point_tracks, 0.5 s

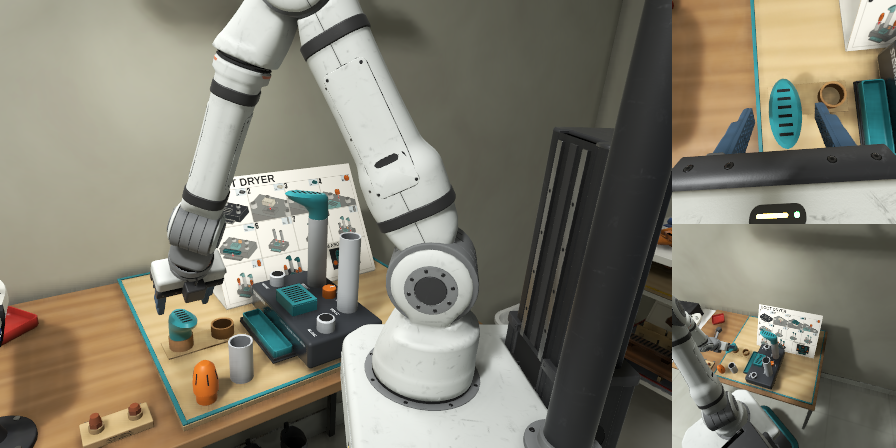R -278 141 860, -33 61 72, 84 -16 52, 68. Base. Camera 574, 3 -94 -35
0: (188.8, 264.5, 0.773)
1: (156.6, 306.6, 0.837)
2: (205.8, 294.7, 0.883)
base: (0.000, 0.000, 0.000)

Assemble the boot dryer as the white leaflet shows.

0: (186.8, 287.0, 0.807)
1: (156.4, 325.8, 0.871)
2: (203.6, 312.7, 0.917)
